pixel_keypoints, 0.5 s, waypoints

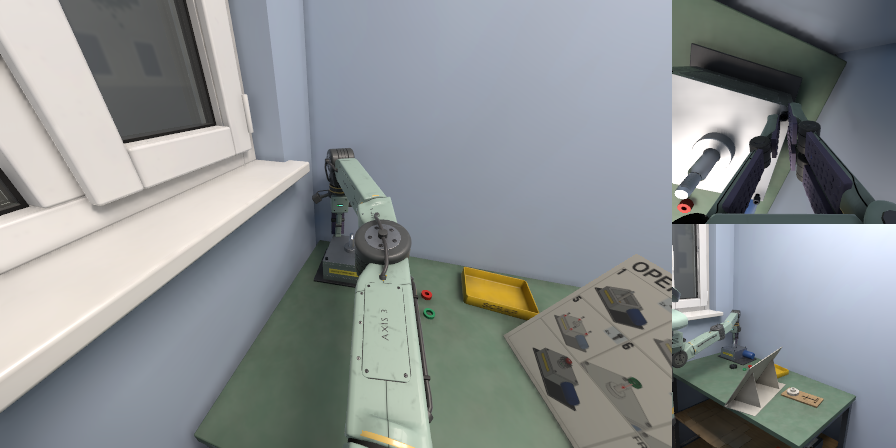R 7 24 801, -2 85 52, -8 -52 85, 8. Base. Camera 535, 0 -86 -51

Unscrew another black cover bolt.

R501461505502509516498508494 B500500500
